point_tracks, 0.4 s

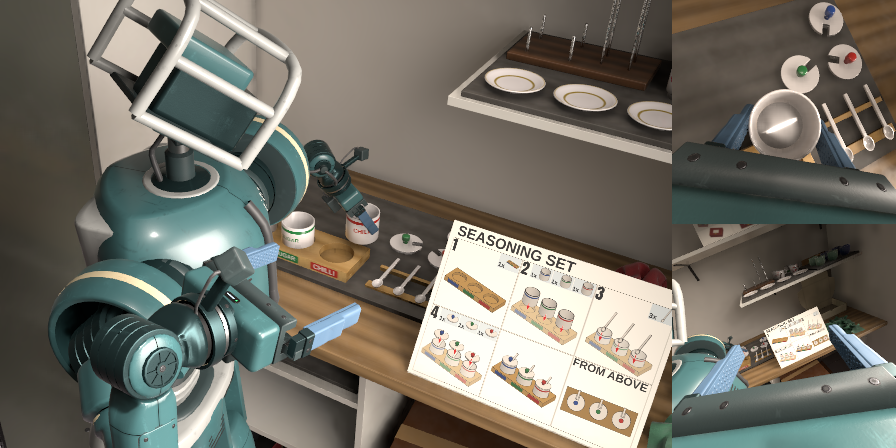R -30 62 852, 67 -25 70, 71 49 -51, 110. L 61 -12 1832, 47 59 66, 42 51 -75, 74. Base. Camera 1089, 4 -84 -55
0: (215.7, 321.3, 0.768)
1: (263.5, 251.0, 0.885)
2: (350.8, 317.8, 0.820)
10: (337.4, 184.2, 1.753)
11: (372.4, 228.6, 1.797)
12: (353.3, 207.3, 1.867)
base: (0.000, 0.000, 0.000)

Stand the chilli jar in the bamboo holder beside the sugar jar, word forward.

0: (215.5, 321.7, 0.768)
1: (263.3, 251.2, 0.885)
2: (350.6, 318.0, 0.820)
10: (310.4, 188.9, 1.744)
11: (338.9, 241.2, 1.762)
12: (340.8, 219.9, 1.832)
